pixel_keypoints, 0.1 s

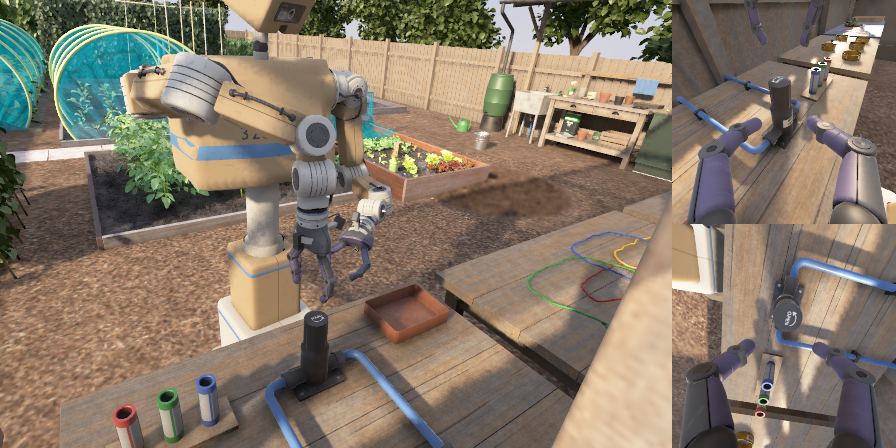R -53 129 790, -6 90 44, 69 35 -63, 67, tips 0 -42 146, 0 42 147. L 11 118 954, -39 66 -64, -92 -22 33, 52, tips 0 35 146, 0 -34 147. Base. Camera 730, 6 -90 -44

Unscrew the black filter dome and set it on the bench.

R476523510463584509486613509t500500500i500500500 L520520500489563501518576499t500500500i500500500 B500500500
